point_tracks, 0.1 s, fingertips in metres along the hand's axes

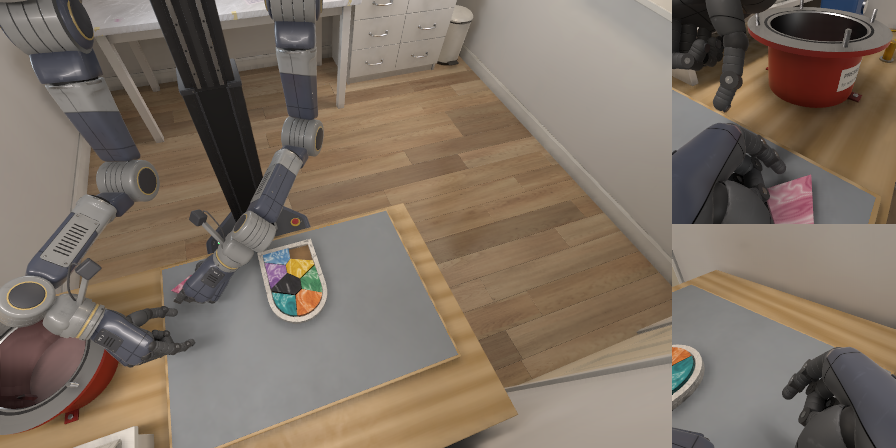R -310 206 636, 45 10 89, 64 67 -39, 40, tips 15 9 124, 15 84 125, 6 44 74, -10 40 66, -22 39 59. L -345 141 753, -60 22 77, 36 -78 51, 41, tips 15 -8 125, 15 -86 126, 6 -43 74, -10 -40 66, -22 -39 59. Base. Camera 763, 4 -53 -85
0: (114.5, 340.8, 0.529)
1: (172.0, 315.3, 0.647)
2: (185.4, 339.2, 0.624)
3 thumb: (0.015, 0.009, 0.124)
4 index: (0.015, 0.084, 0.125)
5 middle: (0.006, 0.044, 0.074)
6 ring: (-0.010, 0.040, 0.066)
7 little: (-0.022, 0.039, 0.059)
10: (202.9, 278.6, 0.661)
11: (195.8, 271.7, 0.769)
12: (180.3, 294.6, 0.738)
13 thumb: (0.015, -0.008, 0.125)
14 index: (0.015, -0.086, 0.126)
15 middle: (0.006, -0.043, 0.074)
16 ring: (-0.010, -0.040, 0.066)
17 little: (-0.022, -0.039, 0.059)
base: (0.000, 0.000, 0.000)

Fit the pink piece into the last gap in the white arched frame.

0: (114.7, 340.8, 0.529)
1: (172.1, 315.3, 0.647)
2: (185.4, 339.1, 0.624)
7 little: (-0.021, 0.039, 0.059)
10: (203.2, 280.1, 0.669)
11: (196.2, 273.1, 0.777)
12: (180.9, 295.7, 0.746)
15 middle: (0.006, -0.044, 0.074)
17 little: (-0.021, -0.039, 0.059)
